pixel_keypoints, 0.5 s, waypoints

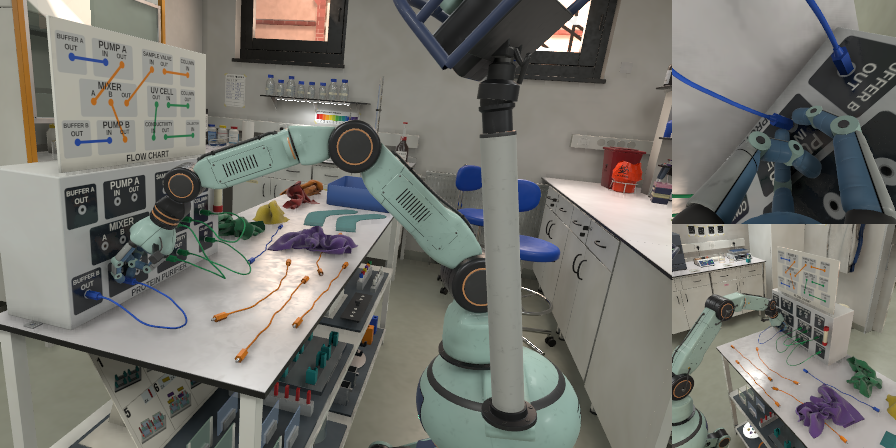R -447 113 951, -57 79 23, -82 -56 -8, 25, tips 0 28 101, 19 8 145, -12 4 143. Base. Camera 455, 8 -96 -25

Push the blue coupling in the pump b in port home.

R319511500304587500283566499t500500502i499500500m488511503 B500500500
